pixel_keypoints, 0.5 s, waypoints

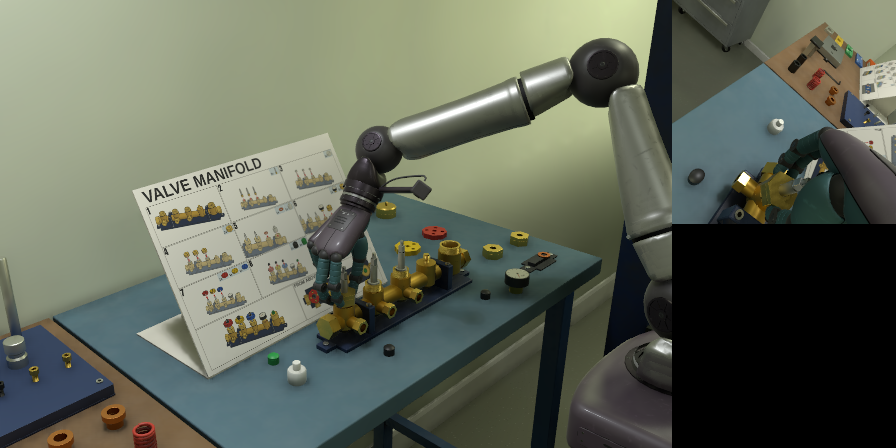R 13 111 1159, 2 92 39, -64 31 -70, 28, tips 14 24 124, 23 67 125, 6 68 125, -10 42 56, -22 41 51. Base. Camera 632, -1 -92 -38

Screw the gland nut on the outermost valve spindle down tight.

R507497500517602483496600516t503531489i498485495m499484494r500502499l500500500 B500500500
